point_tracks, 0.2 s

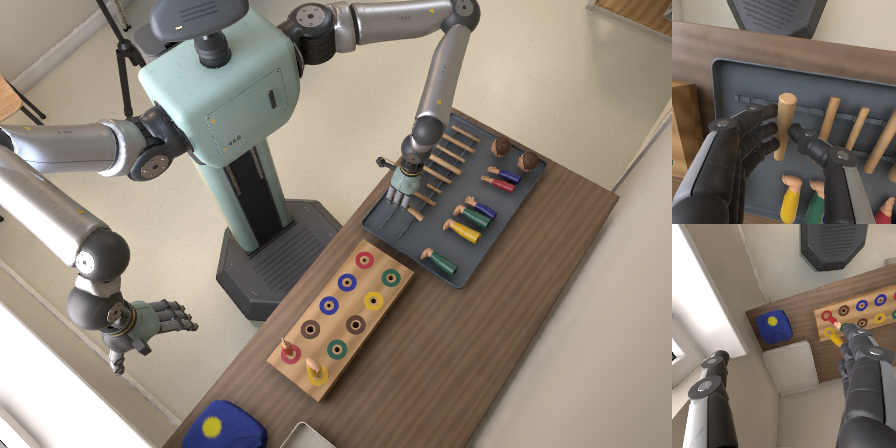R -339 219 1022, 6 43 90, 76 -60 24, 126, tips 0 -75 145, 23 74 147, 0 74 147, -23 74 147. L 188 -72 1567, -5 49 87, 56 -71 43, 10, tips 0 14 144, 23 -14 146, 0 -14 146, -23 -11 146. Base. Camera 1454, -6 -44 -90
0: (125.5, 323.7, 0.915)
1: (117.8, 367.4, 1.005)
2: (184.4, 316.1, 1.040)
3: (0.000, -0.075, 0.145)
4: (0.023, 0.074, 0.147)
5: (0.000, 0.074, 0.147)
6: (-0.023, 0.074, 0.147)
10: (408.2, 173.4, 1.462)
11: (404.0, 193.8, 1.573)
12: (398.7, 201.2, 1.560)
13: (0.000, 0.014, 0.144)
14: (0.023, -0.014, 0.146)
15: (0.000, -0.014, 0.146)
16: (-0.023, -0.011, 0.146)
base: (0.000, 0.000, 0.000)

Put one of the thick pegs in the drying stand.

0: (125.4, 323.9, 0.915)
1: (117.7, 367.5, 1.005)
2: (184.3, 316.2, 1.040)
10: (408.4, 176.8, 1.435)
11: (397.4, 199.6, 1.542)
12: (394.5, 204.5, 1.531)
13: (0.000, 0.002, 0.139)
14: (0.023, -0.008, 0.144)
15: (0.000, -0.008, 0.144)
16: (-0.023, -0.006, 0.144)
